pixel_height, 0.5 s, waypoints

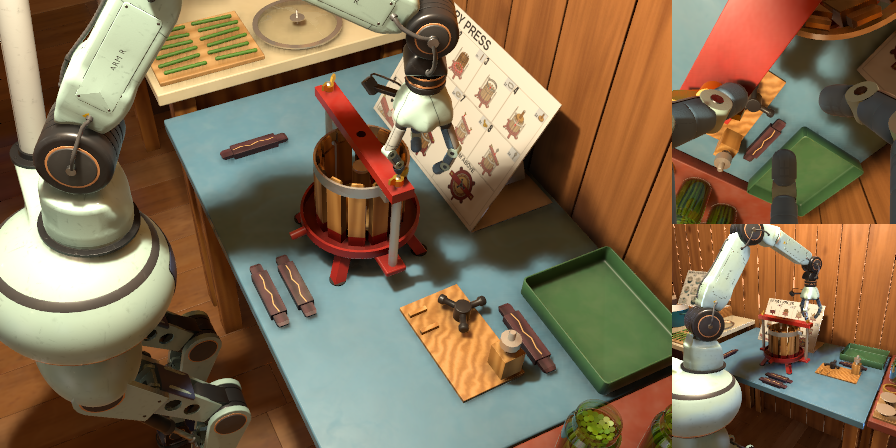R 124 859 937, 0 100 0, 85 0 52, 51, tips 0 -34 147, 28 17 146, -29 17 147. Base. Camera 1136, -1 73 68, 100 1 0

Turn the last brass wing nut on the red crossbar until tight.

R423164278500477499497t500504499i500500500m500500500 B500500500
